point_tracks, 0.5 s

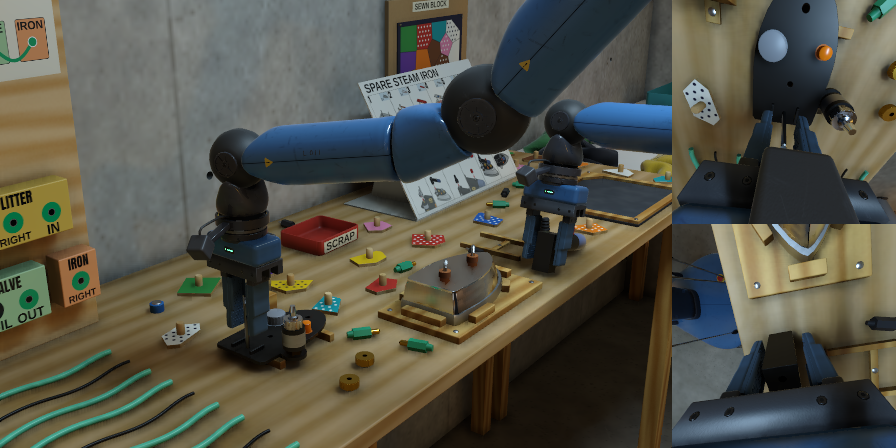R 350 52 1377, -14 98 15, -77 -20 61, 46. L -120 130 1099, 1 95 31, 76 19 -62, 30. Base. Camera 536, -2 -94 -33
0: (555.9, 183.4, 1.359)
1: (561.6, 258.2, 1.357)
2: (525.5, 249.4, 1.397)
10: (242.1, 234.9, 1.063)
11: (259.1, 324.6, 1.084)
12: (233.2, 314.6, 1.115)
base: (0.000, 0.000, 0.000)

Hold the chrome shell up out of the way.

0: (557.7, 143.8, 1.334)
1: (564.1, 219.8, 1.334)
2: (526.5, 212.2, 1.371)
10: (240.1, 194.1, 1.044)
11: (257.7, 286.1, 1.065)
12: (231.3, 277.1, 1.096)
